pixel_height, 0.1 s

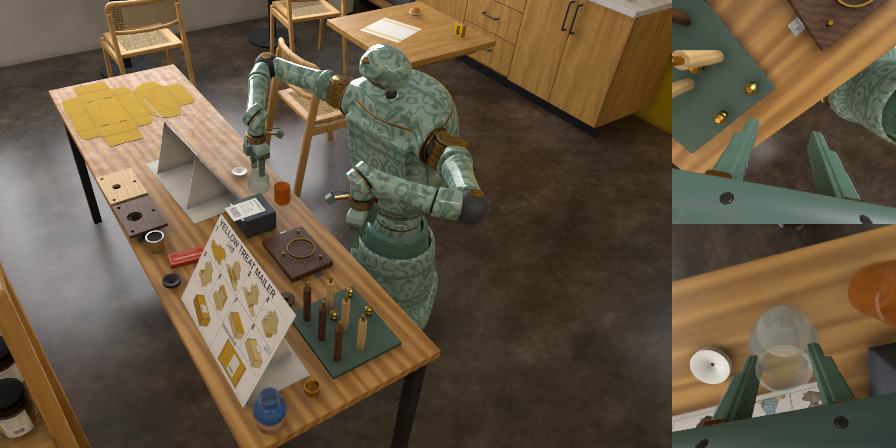R -230 1206 1703, 0 100 0, 54 0 -84, 47. L 109 1100 1232, 1 100 0, 33 0 95, 50. Base. Camera 1292, 3 65 76, 100 -4 0

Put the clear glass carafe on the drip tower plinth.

R257165101500501500494 L357237192 B500500500
